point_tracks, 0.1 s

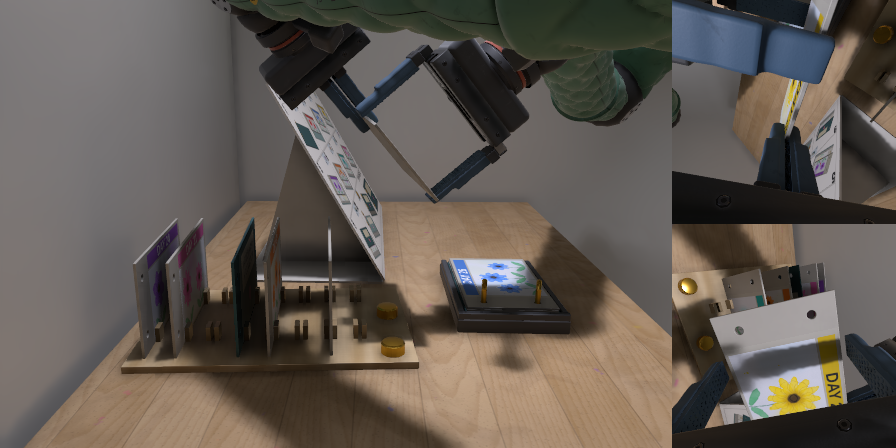R 71 -78 631, -76 64 11, -64 -72 -27, 110. L 32 -123 697, 59 61 54, -76 64 11, 2. Base. Camera 1092, -1 -96 -26
0: (492.5, 73.0, 0.618)
1: (439.2, 194.2, 0.649)
2: (363.6, 101.5, 0.614)
10: (298.4, 37.2, 0.633)
11: (355.2, 123.1, 0.698)
12: (369.6, 110.7, 0.696)
base: (0.000, 0.000, 0.000)

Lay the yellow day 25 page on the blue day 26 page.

0: (492.8, 73.2, 0.618)
1: (432.5, 185.8, 0.645)
2: (371.5, 111.0, 0.617)
10: (298.7, 36.9, 0.633)
11: (356.1, 122.4, 0.698)
12: (369.3, 111.0, 0.696)
